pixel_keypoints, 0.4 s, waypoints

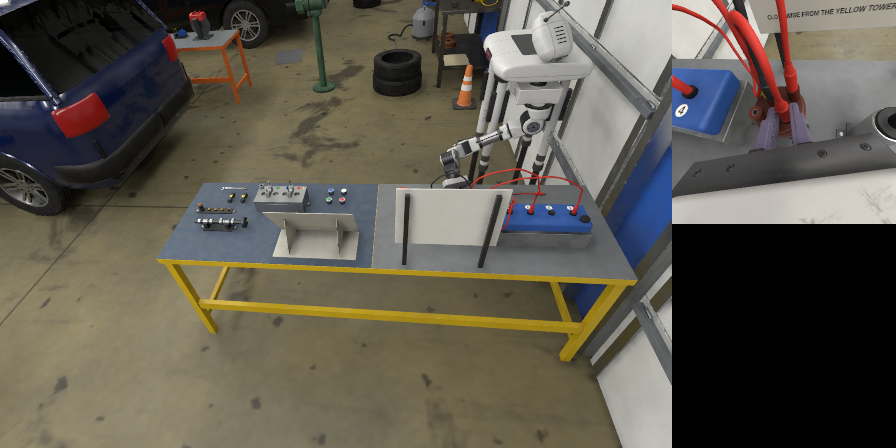R 596 -101 1729, 23 96 -17, -97 22 -9, 17. Base. Camera 1356, -10 -71 -69

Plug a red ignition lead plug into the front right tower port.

R617433499625468503621470504
